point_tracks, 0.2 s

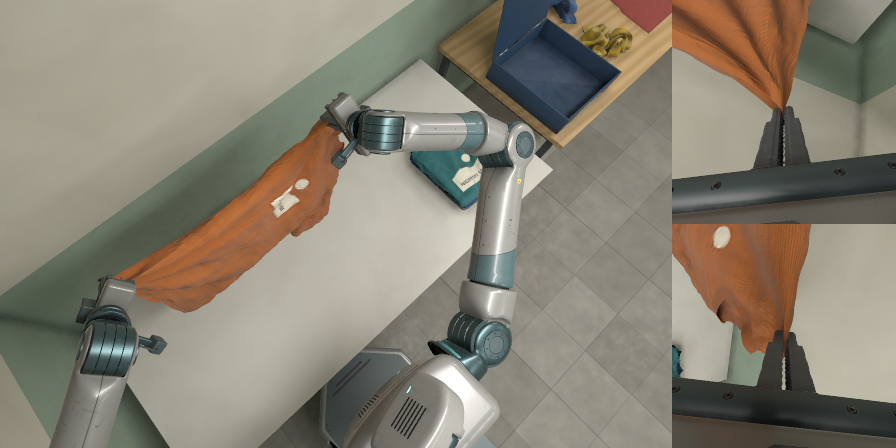R -19 -248 995, -40 -31 86, -56 -67 -50, 5. L -461 123 846, -47 -25 85, -40 91 4, 4. Base. Camera 2425, -1 -35 -94
0: (348.6, 123.2, 0.891)
1: (329.7, 122.2, 1.001)
2: (323.8, 113.8, 0.988)
10: (106.4, 309.4, 0.745)
11: (103.5, 289.6, 0.847)
12: (108.0, 279.0, 0.846)
base: (0.000, 0.000, 0.000)

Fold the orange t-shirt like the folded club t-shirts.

0: (344.0, 118.4, 0.915)
1: (325.6, 117.0, 1.024)
2: (319.4, 108.3, 1.010)
10: (106.4, 297.8, 0.763)
11: (102.7, 278.0, 0.863)
12: (106.5, 269.0, 0.862)
